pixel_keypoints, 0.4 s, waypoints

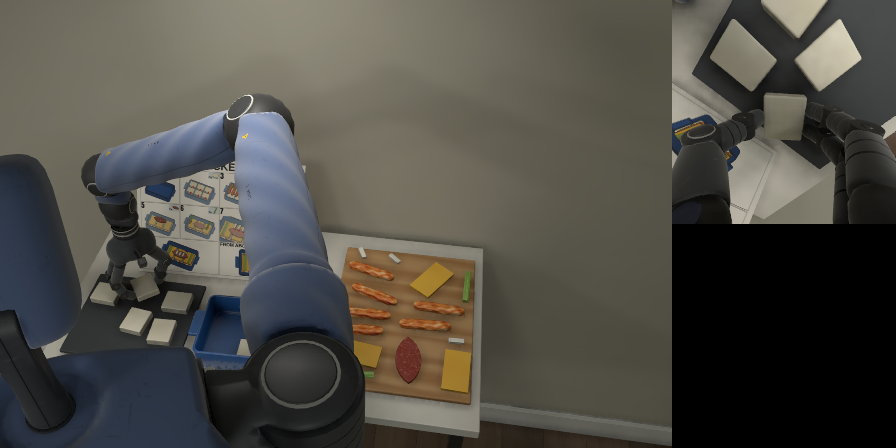R -467 143 1698, 2 71 70, -87 36 -34, 50, tips 0 -37 177, 15 36 178, -15 36 178. Camera 1332, -2 -72 -70

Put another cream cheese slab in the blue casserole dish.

R309523462330568464309585463t500510498i500492498m500491498
